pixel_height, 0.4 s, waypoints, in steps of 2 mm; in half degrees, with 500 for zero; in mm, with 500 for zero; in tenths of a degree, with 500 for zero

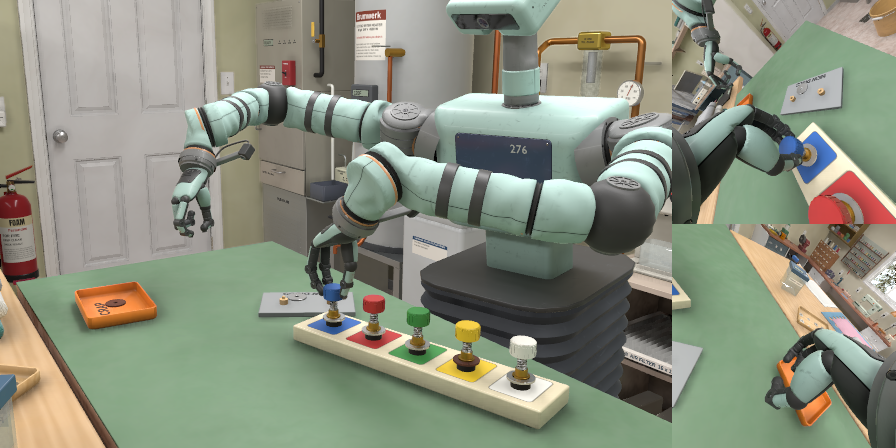R -232 284 1090, 16 98 -8, -43 0 -90, 14, tips 14 20 90, 14 58 92, 6 36 62. L -3 321 930, 1 100 -1, 74 -1 -68, 20, tips 14 -22 104, 21 -54 106, 4 -55 105. Base. Camera 1263, 0 23 97, 100 0 0

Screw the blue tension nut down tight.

R197235490500500500501t500499500i500500500m500500500 L332287471501590500485t500475490i497515495m500514494 B500500500
